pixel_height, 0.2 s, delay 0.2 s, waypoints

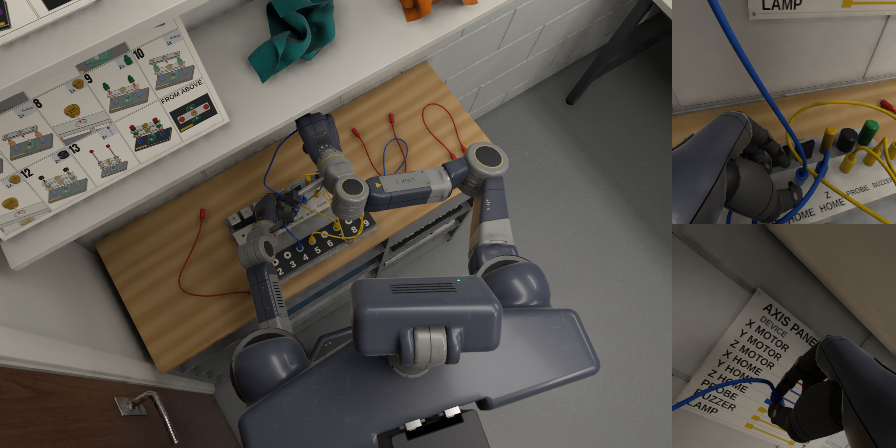R -69 1062 583, -26 76 60, -30 -65 70, 1, tips 15 35 124, 16 58 125, 7 45 63, -10 43 56, -22 42 51. L -116 1373 516, 53 78 34, 51 2 -86, 11, tips 15 -28 125, 15 -65 125, 7 -44 74, -10 -40 66, -21 -39 59. Base. Camera 1444, 1 95 32, 100 -1 0

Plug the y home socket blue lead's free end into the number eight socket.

R300127383500500500499t502516494i503485495m500499501r500499500l501499501 L293205074518501501499t500501500i500499500m500500500r500500500l500500500 B500500500
